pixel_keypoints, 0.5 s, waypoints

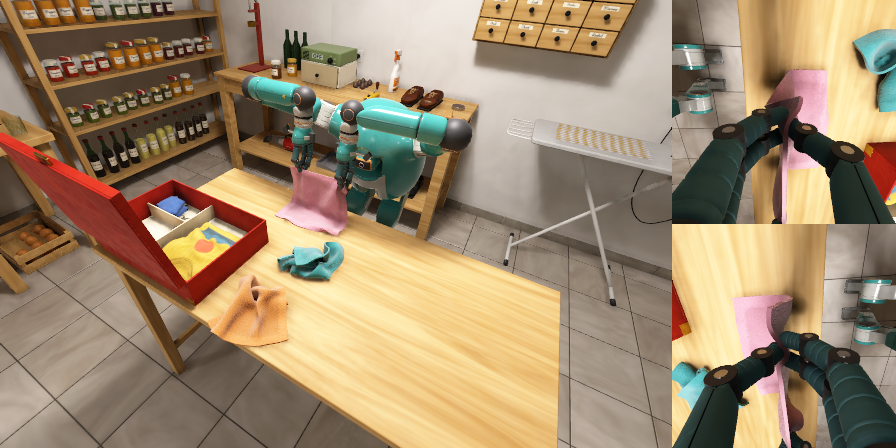R -123 -202 1122, -11 83 54, 51 -43 75, 0, tips 0 -7 146, 12 4 146, -12 4 147. L 23 -135 1064, -11 83 55, -50 43 -75, 0, tips 0 7 146, 12 -3 148, -12 -4 147. Base. Camera 714, 5 -78 -63

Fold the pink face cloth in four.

R467372515464422516469418522t500528483i500481490m500477487 L510396516505446521508442520t500472483i500524486m500521488 B500500500
